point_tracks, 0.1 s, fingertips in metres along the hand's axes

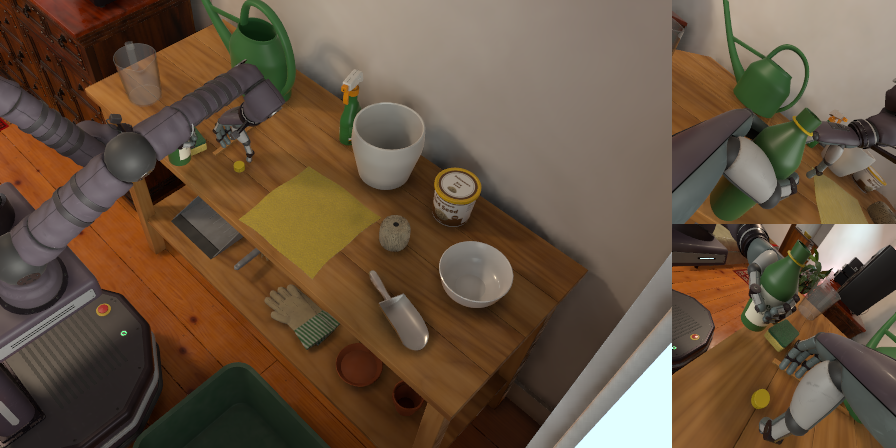R -264 -197 1700, -2 62 79, -78 -50 37, 73, tips 15 -2 140, 21 86 140, 4 86 141, -12 87 136, -27 89 121. L -370 -218 1645, 93 36 7, -25 75 -61, 4, tips 15 -25 137, 20 -46 138, 4 -42 137, -13 -46 135, -28 -68 120. Camera 2106, 2 -62 -79
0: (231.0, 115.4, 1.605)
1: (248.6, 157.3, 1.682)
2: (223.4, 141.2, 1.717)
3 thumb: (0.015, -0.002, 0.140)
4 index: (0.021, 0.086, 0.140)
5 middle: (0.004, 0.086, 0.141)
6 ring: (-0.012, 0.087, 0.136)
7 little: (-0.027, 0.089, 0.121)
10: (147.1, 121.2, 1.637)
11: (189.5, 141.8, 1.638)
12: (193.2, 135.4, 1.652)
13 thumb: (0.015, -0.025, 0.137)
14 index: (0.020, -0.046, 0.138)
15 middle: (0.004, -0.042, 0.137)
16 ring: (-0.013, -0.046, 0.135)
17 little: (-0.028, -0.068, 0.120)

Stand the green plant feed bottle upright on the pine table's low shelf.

0: (231.6, 116.8, 1.612)
1: (249.1, 158.4, 1.689)
2: (223.8, 142.5, 1.723)
3 thumb: (0.015, -0.002, 0.139)
10: (147.3, 119.8, 1.638)
11: (189.7, 140.2, 1.638)
12: (192.8, 134.9, 1.650)
13 thumb: (0.015, -0.041, 0.134)
14 index: (0.019, -0.037, 0.134)
16 ring: (-0.012, -0.041, 0.133)
